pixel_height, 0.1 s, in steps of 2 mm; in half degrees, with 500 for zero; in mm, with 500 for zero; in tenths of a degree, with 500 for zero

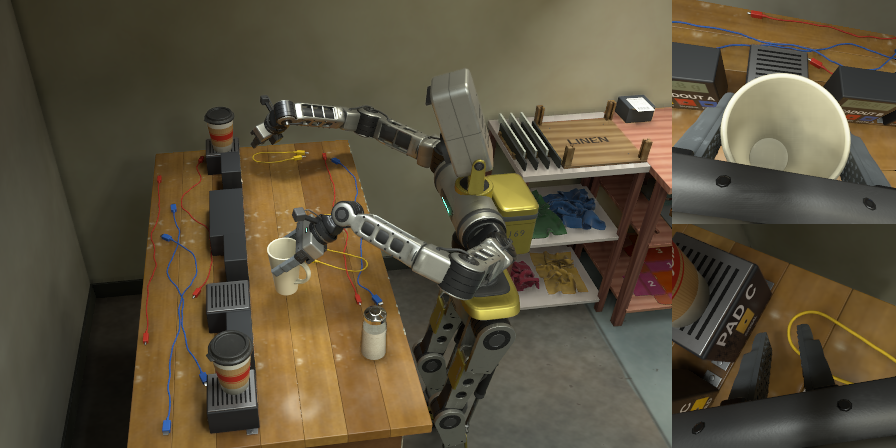R -248 1229 2005, -47 77 44, 69 0 73, 24. L -135 1124 1310, -78 62 -1, -2 -1 100, 79. Base. Camera 2411, 0 61 79, 100 0 0

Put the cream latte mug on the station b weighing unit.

R257141591 L261248659499501501497 B500500500
